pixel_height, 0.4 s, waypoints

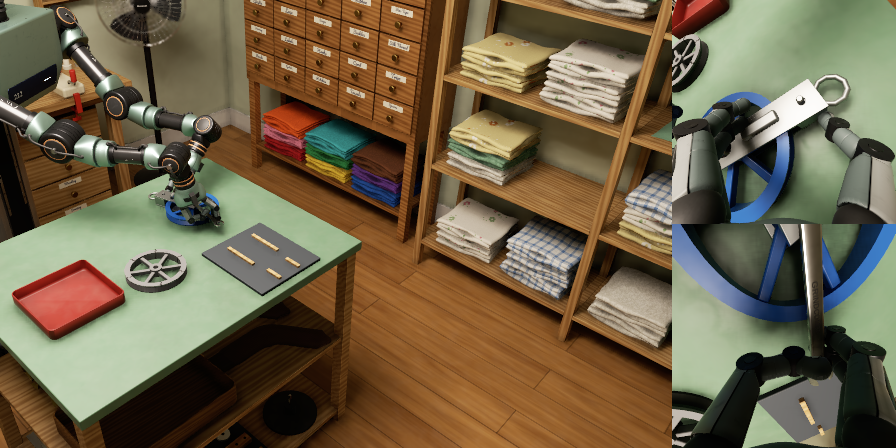R -351 1066 1552, 22 97 6, 83 -22 51, 0, tips 0 27 101, 12 34 146, -12 36 147. L -466 1051 1694, -42 67 -61, -52 37 77, 77, tips 0 47 145, 12 -44 146, -12 -49 147. Base. Camera 1087, 2 56 83, 100 -4 0

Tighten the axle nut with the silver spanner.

R198227019500509500500t500500501i500500500m500488498 L172196025505495504485t500496501i500500500m500524498 B500500500
